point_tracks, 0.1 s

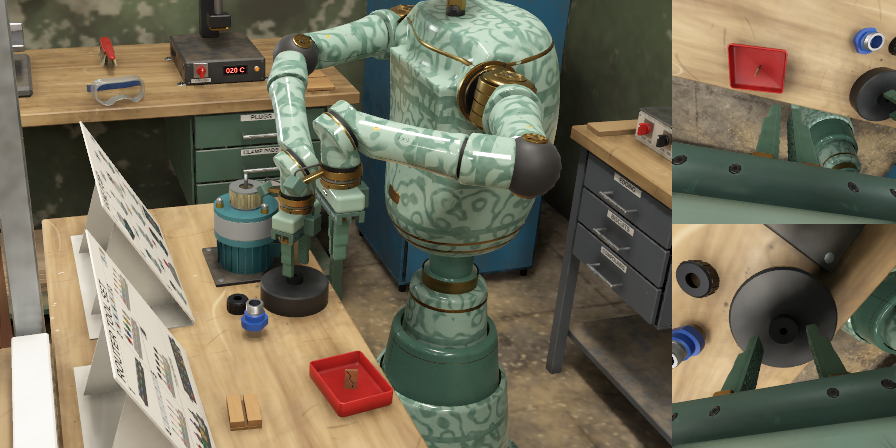R -78 77 1856, -4 89 45, 46 -39 80, 49. L 3 42 1572, -3 89 45, -32 -43 84, 10. Base. Camera 979, 4 -89 -45
0: (296.0, 207.0, 1.802)
1: (286.0, 270.4, 1.828)
2: (303.6, 255.4, 1.883)
10: (339.1, 181.6, 1.518)
11: (333.7, 244.5, 1.584)
12: (339.5, 252.7, 1.559)
base: (0.000, 0.000, 0.000)

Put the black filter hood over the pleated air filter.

0: (295.5, 207.2, 1.802)
1: (285.5, 270.6, 1.828)
2: (303.1, 255.8, 1.883)
10: (338.9, 181.7, 1.518)
11: (333.5, 244.5, 1.584)
12: (339.3, 252.8, 1.559)
